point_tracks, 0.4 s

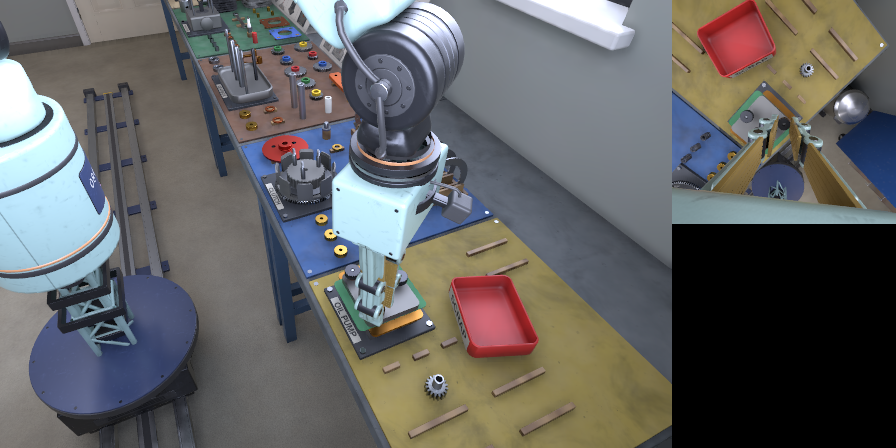R 58 108 601, 0 72 69, -50 60 -62, 23. Camera 584, 0 -72 -69
0: (383.2, 241.0, 0.518)
1: (383.1, 289.1, 0.615)
2: (369.5, 311.0, 0.588)

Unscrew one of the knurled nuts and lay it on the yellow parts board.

0: (383.5, 239.9, 0.518)
1: (381.0, 283.5, 0.621)
2: (371.9, 316.3, 0.580)
